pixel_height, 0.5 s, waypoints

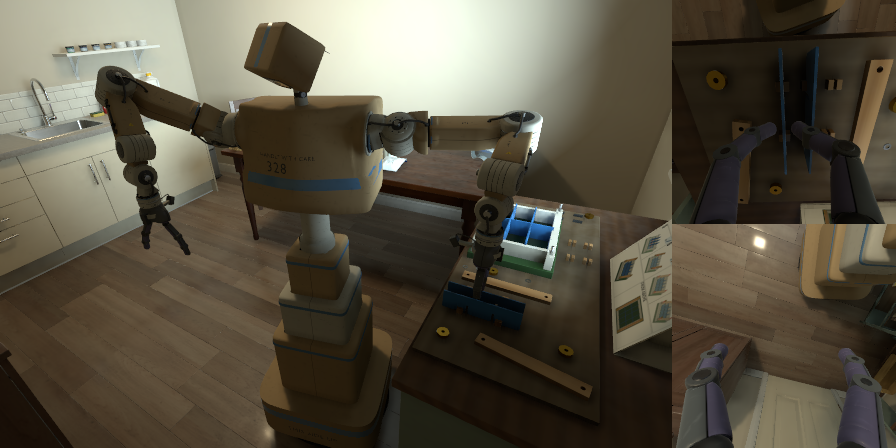R -544 565 903, 0 100 0, 95 0 -30, 126, tips 0 -74 146, 0 74 147. L 327 613 705, 0 100 0, 53 0 85, 17, tips 0 17 146, 0 -17 146. Base. Camera 713, -3 49 87, 100 6 0

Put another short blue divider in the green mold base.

R165247148500500500500 L478290100500500500484t500496499i500507498 B500500500
